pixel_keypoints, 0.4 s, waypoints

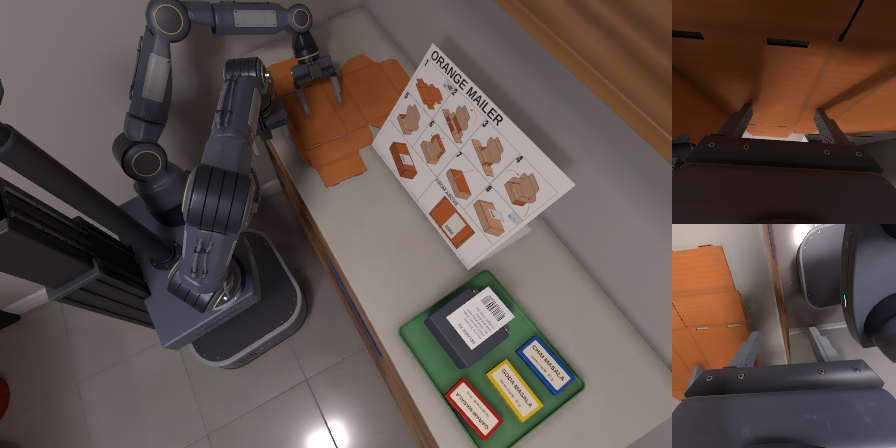R -164 -203 943, 7 40 92, -91 39 -10, 70. L -38 -347 1081, 29 83 47, 92 -38 10, 89. Base. Camera 865, -6 -40 -91

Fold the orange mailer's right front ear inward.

R418341494447378495414397495 L471265515502317515466338515 B500500500
